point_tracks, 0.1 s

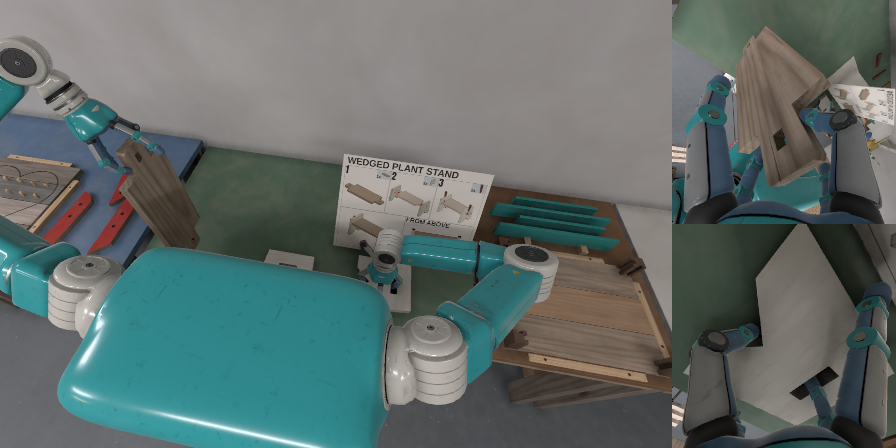R 128 178 932, -1 57 82, 99 14 -8, 73, tips 0 -44 123, 94 0 111, 0 43 123, -94 0 111. L -420 -138 651, 39 59 70, 18 -80 57, 50, tips 0 31 122, 75 0 122, 0 -32 122, -75 0 122. Base. Camera 878, 2 -57 -82
0: (383.2, 263.8, 0.834)
1: (362.1, 279.9, 0.936)
2: (393.0, 284.8, 0.928)
3: (0.000, -0.044, 0.123)
4: (0.094, 0.000, 0.111)
5: (0.000, 0.043, 0.123)
6: (-0.094, 0.000, 0.111)
10: (78.5, 108.6, 0.566)
11: (143.3, 146.2, 0.670)
12: (125.2, 168.8, 0.631)
13: (0.000, 0.031, 0.122)
14: (0.075, 0.000, 0.122)
15: (0.000, -0.032, 0.122)
16: (-0.075, 0.000, 0.122)
base: (0.000, 0.000, 0.000)

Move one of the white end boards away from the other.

0: (384.0, 261.3, 0.824)
1: (361.7, 277.8, 0.926)
2: (394.7, 283.0, 0.918)
4: (0.097, 0.000, 0.107)
5: (0.000, 0.048, 0.124)
6: (-0.095, 0.000, 0.108)
10: (78.0, 108.0, 0.565)
11: (141.2, 148.1, 0.665)
12: (126.9, 165.9, 0.633)
13: (0.000, 0.007, 0.112)
14: (0.076, 0.000, 0.122)
15: (0.000, 0.003, 0.104)
